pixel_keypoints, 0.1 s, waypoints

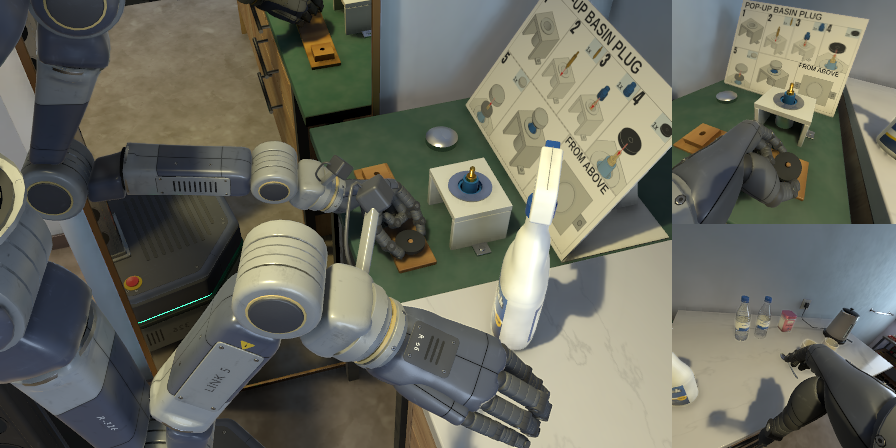R 128 143 673, 31 44 84, 88 20 -43, 96, tips 15 -12 123, 21 106 124, 4 106 125, -13 107 122, -28 104 102. L 111 23 1115, 57 79 20, -63 59 -51, 26, tips 16 -18 124, 15 -74 125, 6 -44 72, -10 -40 64, -21 -39 58. Base. Camera 866, -4 -68 -73

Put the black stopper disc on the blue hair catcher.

R614669500578703500698758500t500500500 L526426499566529503577511497t500494499i501506499m500500498r500500499l500500500 B500500500
